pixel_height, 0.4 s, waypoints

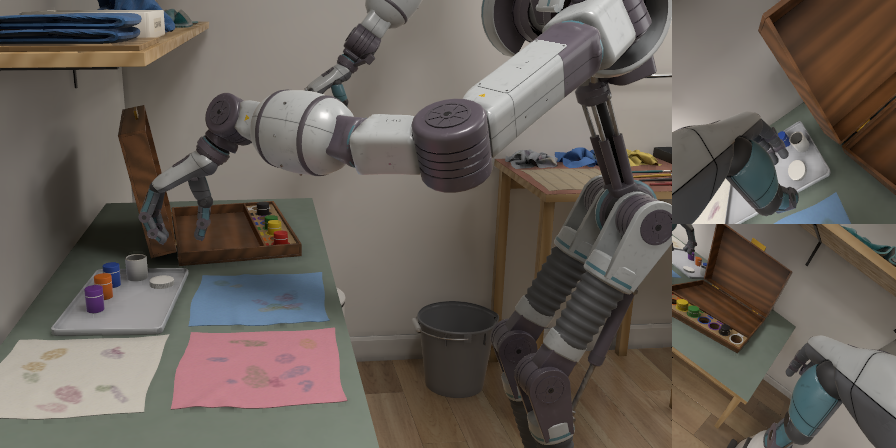R -34 343 2137, 1 100 0, -98 1 -19, 62, tips 21 2 153, 21 114 155, 8 55 93. L -305 439 1413, 0 100 -1, 100 0 6, 50, tips 21 -23 153, 30 -93 155, 6 -93 154. Base. Camera 553, 0 29 96, 100 0 0

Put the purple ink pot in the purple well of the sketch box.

R323123209500500500501t500499500i500501500m500500500 L107252108500504501499t500500500i500501500m500501500 B500500500
